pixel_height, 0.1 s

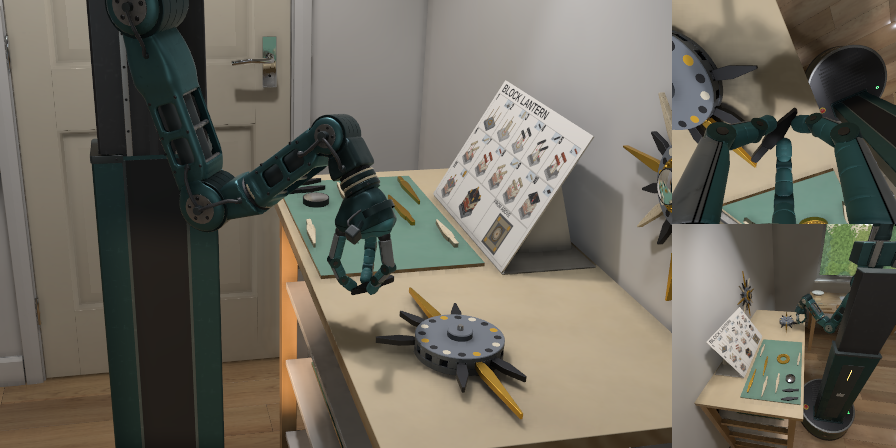R 60 657 1335, 0 100 0, -72 0 69, 21, tips 0 -18 152, 16 9 152, -16 9 152. Base. Camera 742, 1 39 92, 100 -2 0

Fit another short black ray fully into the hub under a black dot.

R362281085500500500485t500504498i499499500m502497499 B558500503
